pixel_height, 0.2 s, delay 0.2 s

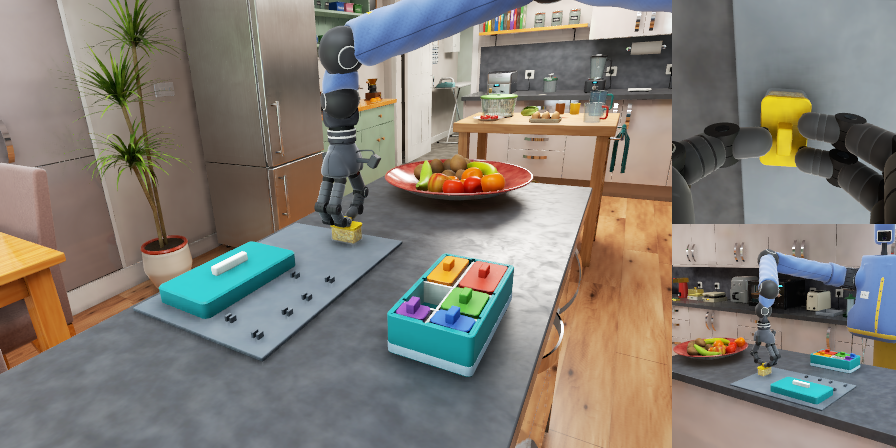R 4 334 929, 0 100 0, -56 0 -83, 18, tips 0 -21 158, 15 20 160, -15 20 160. Base. Camera 387, -2 34 94, 100 6 0

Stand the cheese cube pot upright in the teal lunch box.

R345221052500500500492t500504500i500495500m500495500 B500500500
